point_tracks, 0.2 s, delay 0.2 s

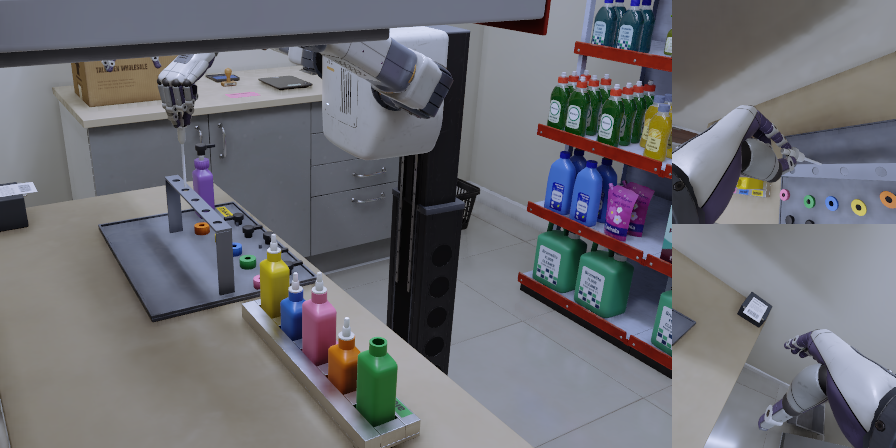R -503 -394 1716, -1 92 39, -90 16 -40, 96, tips 15 -12 123, 21 106 124, 4 106 125, -13 107 122, -28 104 102. L -299 -201 1326, -1 92 39, 60 -31 74, 1, tips 15 -33 125, 16 -55 126, 6 -44 67, -10 -41 60, -22 -40 54. Base. Camera 640, 1 -92 -39
0: (127.4, 14.1, 1.669)
1: (155.9, 62.8, 1.740)
2: (108.3, 65.8, 1.693)
3: (0.015, -0.012, 0.123)
4: (0.021, 0.106, 0.124)
5: (0.004, 0.106, 0.125)
6: (-0.013, 0.107, 0.122)
7: (-0.028, 0.104, 0.102)
10: (174.5, 55.0, 1.278)
11: (183.6, 117.3, 1.334)
12: (175.1, 119.5, 1.318)
13: (0.015, -0.033, 0.125)
14: (0.016, -0.055, 0.126)
15: (0.006, -0.044, 0.067)
16: (-0.010, -0.041, 0.060)
17: (-0.022, -0.040, 0.054)
base: (0.000, 0.000, 0.000)

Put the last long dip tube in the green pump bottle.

0: (127.6, 14.2, 1.670)
1: (156.1, 62.8, 1.740)
2: (108.5, 65.8, 1.694)
10: (188.6, 64.7, 1.192)
11: (197.6, 131.1, 1.246)
12: (189.3, 133.4, 1.232)
13: (0.016, -0.045, 0.121)
14: (0.018, -0.044, 0.122)
15: (0.006, -0.045, 0.064)
16: (-0.010, -0.043, 0.057)
17: (-0.022, -0.041, 0.052)
